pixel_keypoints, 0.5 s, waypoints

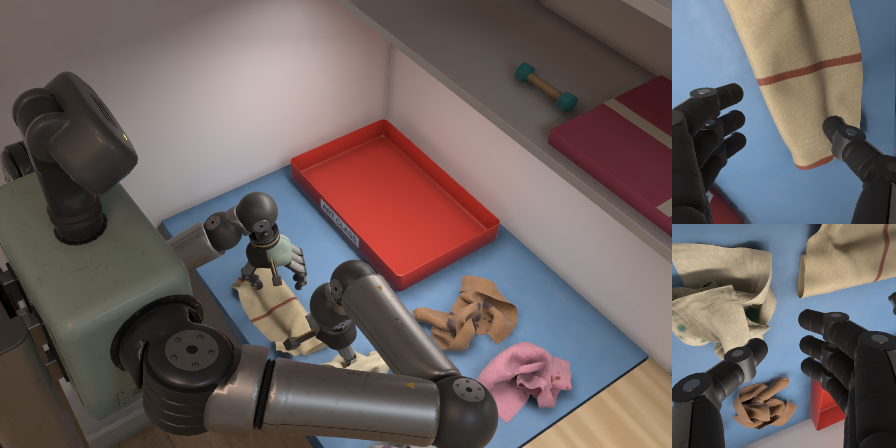R -2 217 1471, 1 36 93, -51 -80 32, 26, tips 0 -23 145, 23 20 147, 0 21 147, -23 21 147. L -125 118 1638, 10 60 79, -98 21 -4, 64, tips 0 42 145, 23 -40 147, 0 -40 146, -23 -40 147. Base. Camera 1349, 1 -69 -73

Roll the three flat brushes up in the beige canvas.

R497645500505684499491650501t500499500i500500500m500501500r500500500 L443544511428609500466586515t500500500i500500500m500500500r500500500 B500500500
